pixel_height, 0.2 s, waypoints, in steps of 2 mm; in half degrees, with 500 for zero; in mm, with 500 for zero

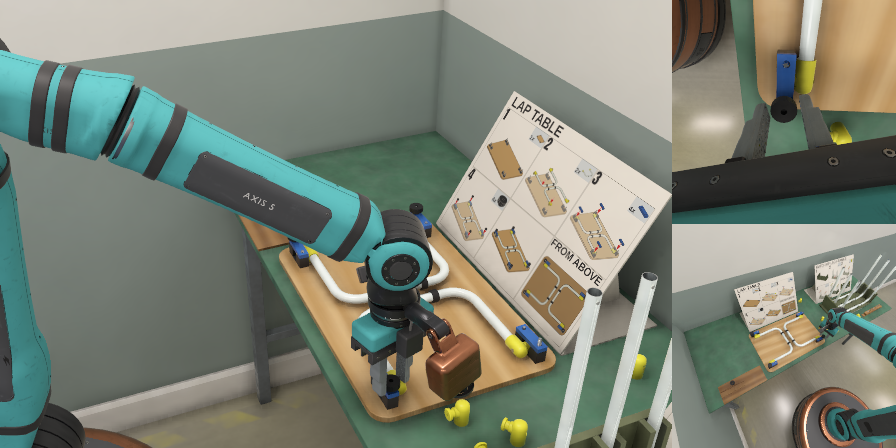R 69 784 816, 0 100 0, 80 0 61, 33. Camera 1546, -1 54 84, 100 1 0

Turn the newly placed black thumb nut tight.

R390378381500419500500
